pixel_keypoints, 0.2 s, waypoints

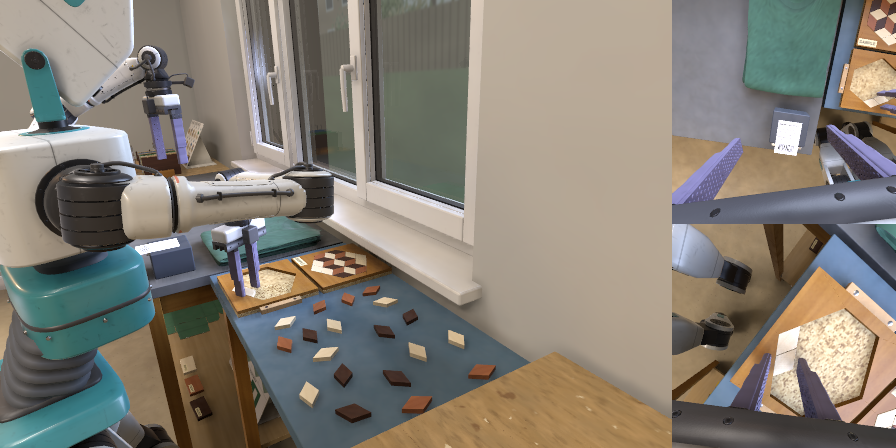R -214 152 1051, 7 94 33, 54 -31 78, 40. L -459 -187 1210, 6 94 33, 69 19 -69, 128. Base. Camera 505, -6 -94 -33

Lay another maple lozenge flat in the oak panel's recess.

R406515485403593486421577484 L328333500 B500500500
